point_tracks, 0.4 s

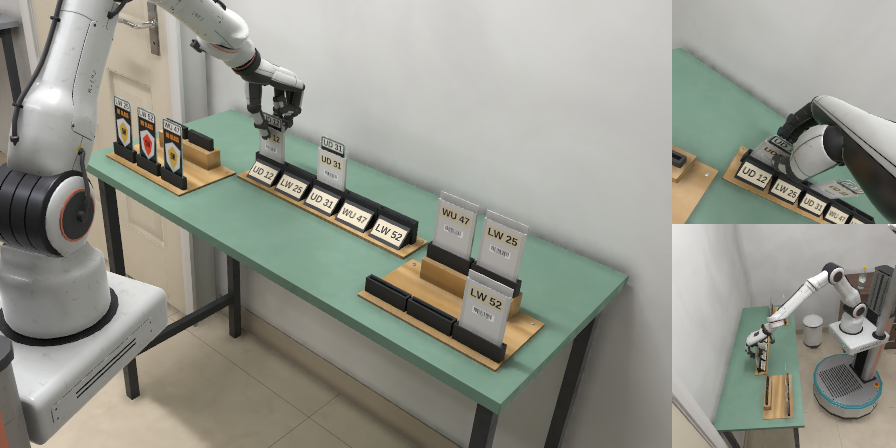R -147 -220 1635, 0 84 54, 69 -39 61, 15, tips 22 48 176, 35 84 177, 11 85 177, -13 57 85, -30 55 78. Base. Camera 770, 5 -86 -50
0: (268.7, 77.7, 1.570)
1: (265.7, 129.7, 1.625)
2: (276.9, 124.9, 1.646)
3: (0.022, 0.048, 0.176)
4: (0.035, 0.084, 0.177)
5: (0.011, 0.085, 0.177)
6: (-0.013, 0.057, 0.085)
7: (-0.030, 0.055, 0.078)
base: (0.000, 0.000, 0.000)

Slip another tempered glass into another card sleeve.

0: (268.7, 77.7, 1.570)
1: (264.1, 130.3, 1.622)
2: (278.4, 124.3, 1.649)
3: (0.022, 0.044, 0.177)
4: (0.034, 0.089, 0.178)
5: (0.009, 0.089, 0.178)
6: (-0.014, 0.057, 0.091)
7: (-0.030, 0.056, 0.084)
